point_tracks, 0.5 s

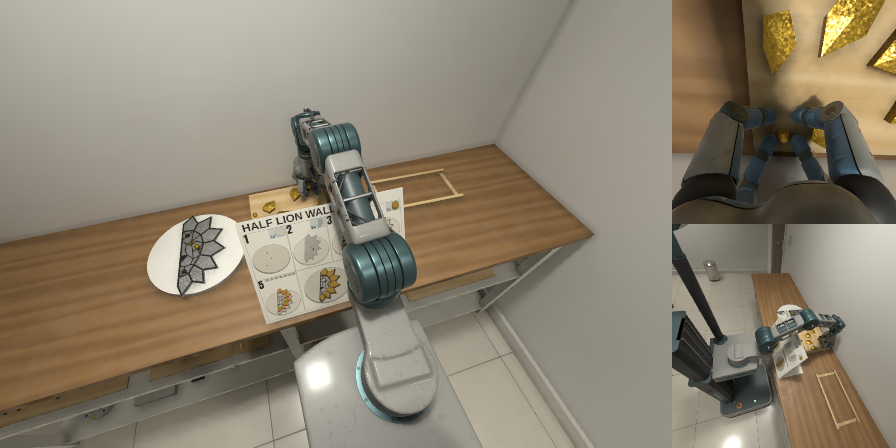R -98 -136 1014, 0 61 79, -90 -34 26, 36, tips 0 -27 157, 27 0 157, 0 27 157, -27 0 157. Base. Camera 741, 0 -62 -79
0: (306.9, 162.7, 0.919)
1: (315.8, 189.8, 1.007)
2: (303.1, 185.3, 1.021)
3: (0.000, -0.027, 0.157)
4: (0.027, 0.000, 0.157)
5: (0.000, 0.027, 0.157)
6: (-0.027, 0.000, 0.157)
base: (0.000, 0.000, 0.000)

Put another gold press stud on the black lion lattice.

0: (306.9, 162.7, 0.919)
1: (313.8, 189.1, 1.009)
2: (305.0, 186.0, 1.019)
3: (0.000, -0.019, 0.157)
4: (0.020, 0.000, 0.157)
5: (0.000, 0.018, 0.157)
6: (-0.020, 0.000, 0.157)
